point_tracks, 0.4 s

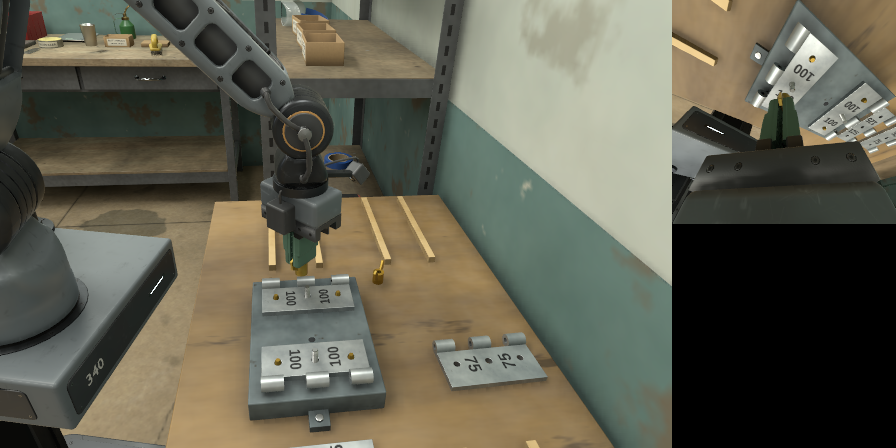R -49 40 624, -4 85 53, 78 35 -51, 3. Base. Camera 1319, 3 -85 -52
0: (299.7, 173.1, 0.561)
1: (293.8, 248.5, 0.630)
2: (306.3, 254.9, 0.618)
base: (0.000, 0.000, 0.000)

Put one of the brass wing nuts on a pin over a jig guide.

0: (306.0, 180.5, 0.558)
1: (300.4, 256.1, 0.626)
2: (311.1, 262.1, 0.615)
base: (0.000, 0.000, 0.001)
